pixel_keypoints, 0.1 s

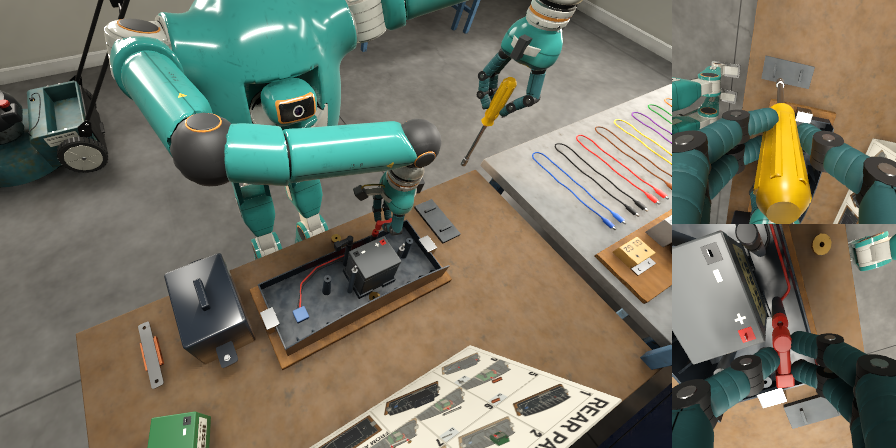R 105 -6 712, -8 50 86, -23 -85 47, 6, tips 0 -11 144, 12 12 146, -12 12 146. L 304 -223 625, -6 55 83, 61 68 -41, 13, tips 0 16 145, 12 -12 145, -12 -16 146. Base. Camera 742, 6 -55 -83

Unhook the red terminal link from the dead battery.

R561442504550497506545487500t500517491i500484493m500486494 L696223499665325504657315495t500480491i500513494m500521490 B500500500
